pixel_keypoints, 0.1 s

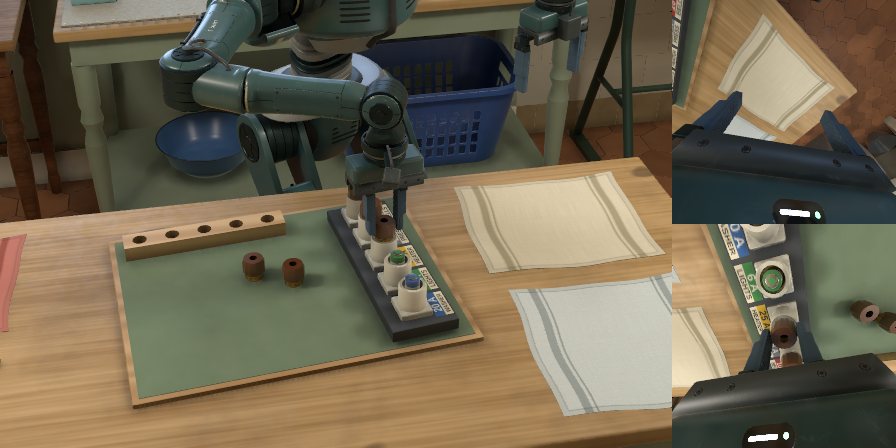R 75 -1 1631, 2 83 56, -95 19 -24, 34. L 349 -247 1727, 2 83 56, 81 -35 48, 110. Base. Camera 1849, -2 -83 -56

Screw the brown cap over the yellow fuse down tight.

R546398500552497496540495506 L716172500 B500500500
